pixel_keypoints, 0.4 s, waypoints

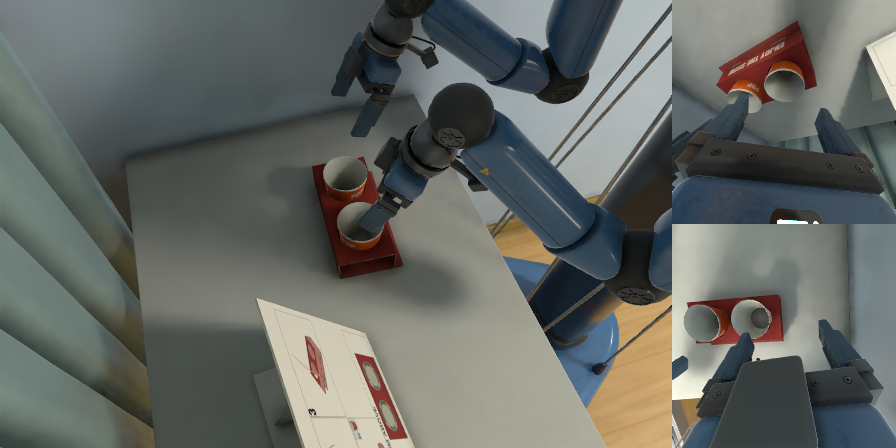R 25 -200 896, -36 61 71, -32 -79 51, 94. L 69 -41 787, -34 37 86, -41 77 -49, 94. Base. Camera 818, -1 -54 -84

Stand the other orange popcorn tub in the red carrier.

done
